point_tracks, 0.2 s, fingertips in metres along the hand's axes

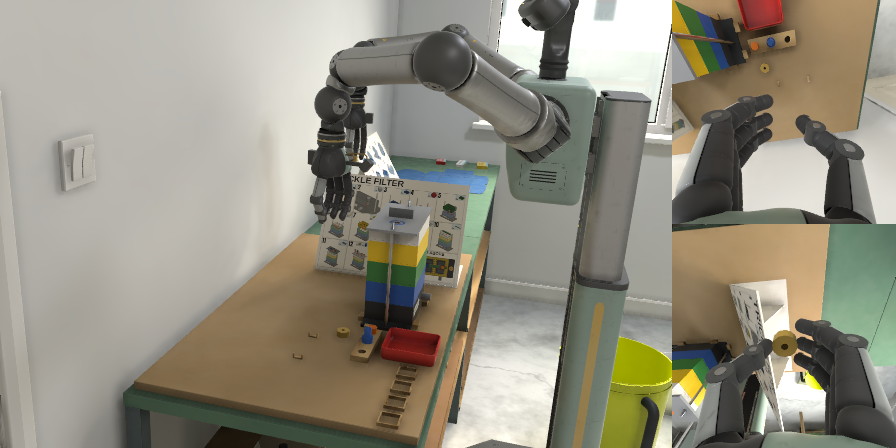R 51 -211 2080, -4 96 29, 27 -27 92, 25, tips 0 -22 145, 23 22 146, 0 22 147, -23 18 146. L -17 -24 1470, -4 96 29, -51 23 -83, 26, tips 0 23 145, 23 -21 147, 0 -21 147, -23 -21 147. Base. Camera 739, 4 -96 -29
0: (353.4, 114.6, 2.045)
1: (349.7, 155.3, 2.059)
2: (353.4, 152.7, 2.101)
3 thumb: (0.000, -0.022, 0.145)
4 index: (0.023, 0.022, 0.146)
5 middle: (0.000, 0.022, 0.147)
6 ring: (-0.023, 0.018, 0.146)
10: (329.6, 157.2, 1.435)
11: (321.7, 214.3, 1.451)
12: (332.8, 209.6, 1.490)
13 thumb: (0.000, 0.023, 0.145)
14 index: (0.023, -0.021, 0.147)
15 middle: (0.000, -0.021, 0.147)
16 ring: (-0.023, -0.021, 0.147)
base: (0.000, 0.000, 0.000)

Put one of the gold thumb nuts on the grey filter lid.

0: (353.5, 114.9, 2.049)
1: (350.4, 155.1, 2.070)
2: (352.9, 153.3, 2.098)
3 thumb: (0.000, -0.020, 0.145)
5 middle: (0.000, 0.018, 0.146)
10: (329.9, 156.5, 1.439)
11: (321.9, 213.4, 1.454)
12: (333.0, 208.8, 1.493)
13 thumb: (0.000, 0.023, 0.146)
base: (-0.005, 0.021, 0.000)
